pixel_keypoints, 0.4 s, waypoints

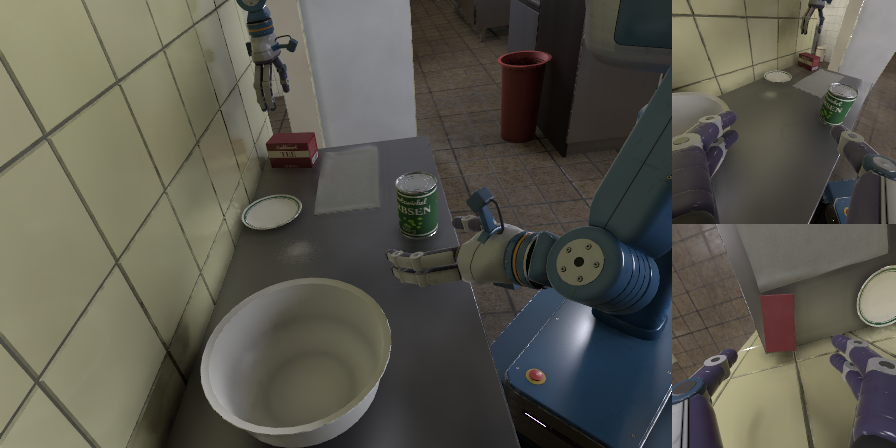R -148 -323 1126, 16 81 56, -27 59 -77, 104, tips 0 -61 146, 12 60 147, -12 60 147. L 130 26 616, -48 -8 87, 80 -44 41, 104, tips 0 61 145, 12 -60 147, -12 -60 147. Camera 1335, -15 -81 -57

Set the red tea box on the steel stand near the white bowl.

R438289548457341546439372544t500501499i500501500m500501500 L659625596624565579563629583t500500500i500500500m500500500
